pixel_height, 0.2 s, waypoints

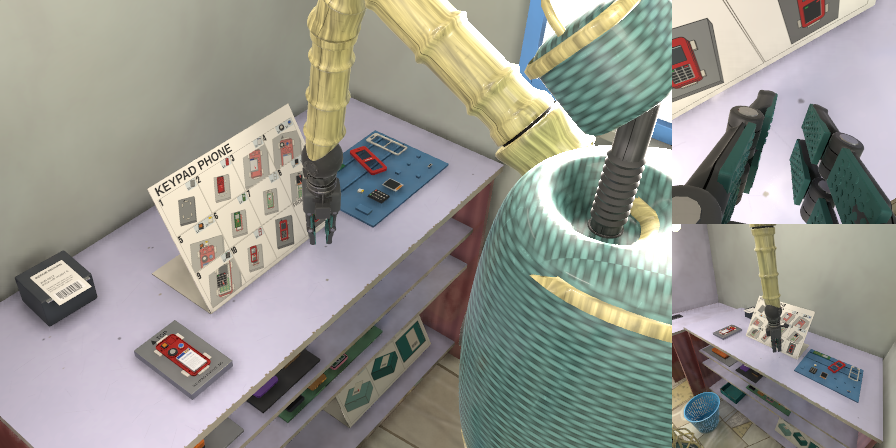R -23 1197 1371, -2 99 14, 100 1 9, 24. Camera 1264, 1 65 76, 100 -1 0

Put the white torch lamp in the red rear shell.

R333219067501501500500
